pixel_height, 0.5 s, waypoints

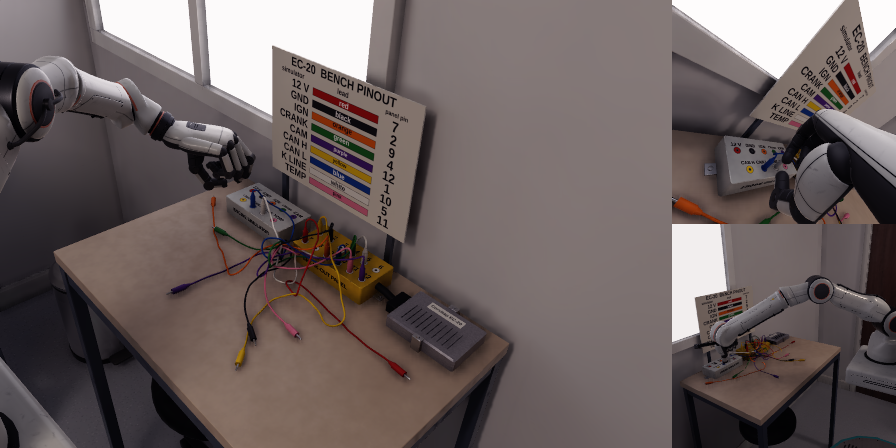R -198 671 1106, 34 94 -3, 94 -33 10, 4, tips 25 48 155, 25 85 157, 9 61 105, -14 57 94, -30 56 85. Base. Camera 778, 4 57 82, 100 -6 0

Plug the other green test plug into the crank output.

R223194082549543518499t500500500i500499500m500501500r500500499l500500500 B500500500
